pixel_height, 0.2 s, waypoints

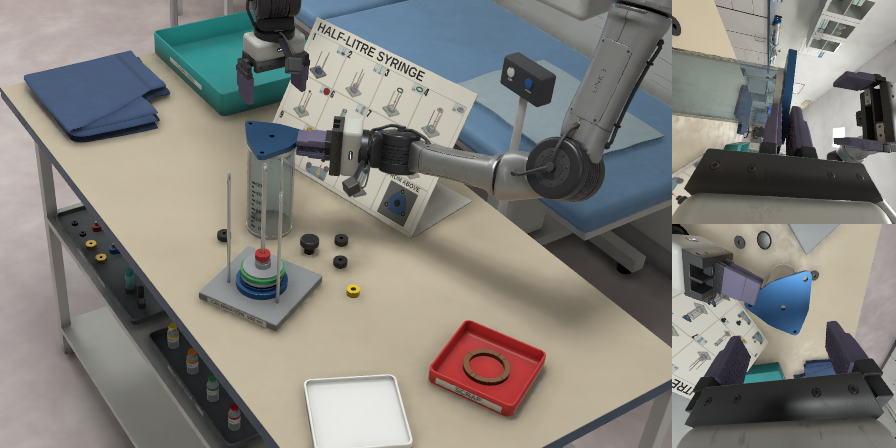R -56 886 1592, 0 100 0, -85 0 -53, 94. L 4 991 1583, -100 0 8, 0 -100 0, 10. Base. Camera 1191, 4 59 80, 100 -6 0

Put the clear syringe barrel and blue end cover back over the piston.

R271086305501499500500 L303135215500500500490 B500500500
